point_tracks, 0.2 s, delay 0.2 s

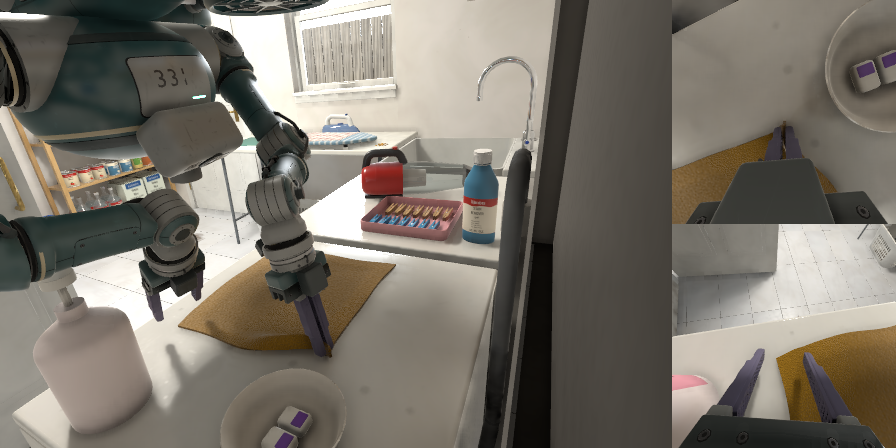R -271 136 623, -26 63 73, 71 -39 59, 56. L -20 179 541, 27 92 28, -69 39 -60, 4. Camera 1238, -10 -92 -39
0: (172.4, 264.2, 0.536)
1: (154.6, 314.4, 0.601)
2: (197.4, 291.2, 0.646)
10: (297.1, 272.1, 0.507)
11: (315.6, 348.2, 0.534)
12: (327.3, 338.6, 0.548)

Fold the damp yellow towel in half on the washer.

0: (179.2, 265.1, 0.543)
1: (159.9, 319.3, 0.601)
2: (200.3, 294.3, 0.651)
10: (297.5, 272.5, 0.508)
11: (317.0, 347.4, 0.536)
12: (326.6, 339.4, 0.548)
